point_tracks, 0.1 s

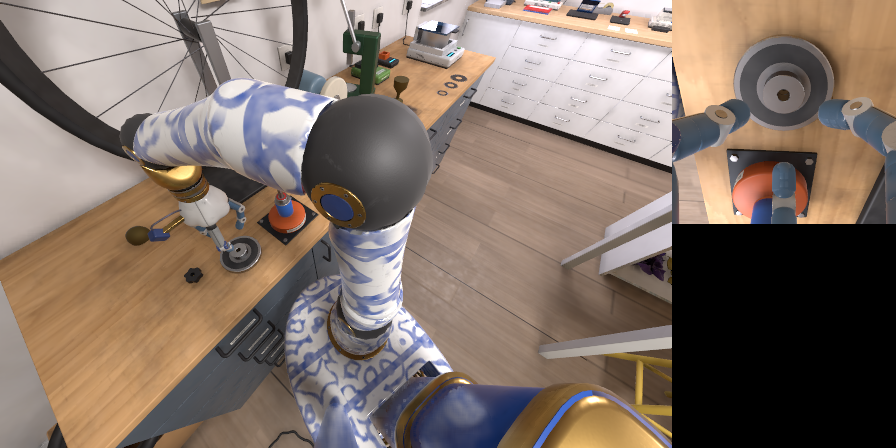R -258 26 527, 0 57 82, -41 -75 52, 53, tips 0 -34 147, 29 18 147, -30 17 147. Base. Camera 554, 0 -56 -83
0: (200.2, 200.7, 0.428)
1: (228.0, 246.3, 0.508)
2: (223.3, 222.4, 0.546)
3: (0.000, -0.034, 0.147)
4: (0.029, 0.018, 0.147)
5: (-0.030, 0.017, 0.147)
base: (0.000, 0.000, 0.000)

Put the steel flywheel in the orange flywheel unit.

0: (207.5, 209.1, 0.450)
1: (232.7, 251.7, 0.530)
2: (227.8, 228.3, 0.567)
5: (-0.030, 0.018, 0.146)
